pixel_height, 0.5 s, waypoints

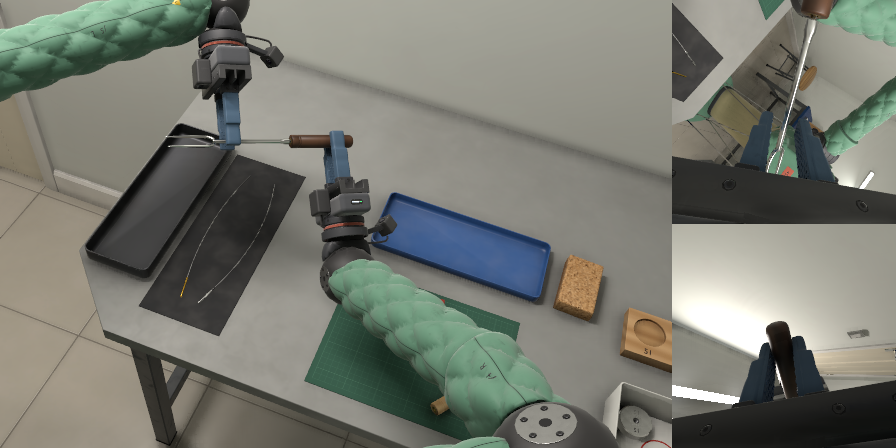R 62 767 780, -16 -49 86, -30 85 43, 18. L -90 733 737, 13 55 -82, 32 -81 -49, 24. Camera 1018, 7 78 63, 100 -9 0

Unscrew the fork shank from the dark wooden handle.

R333140252500500500482 L229139287617524535500
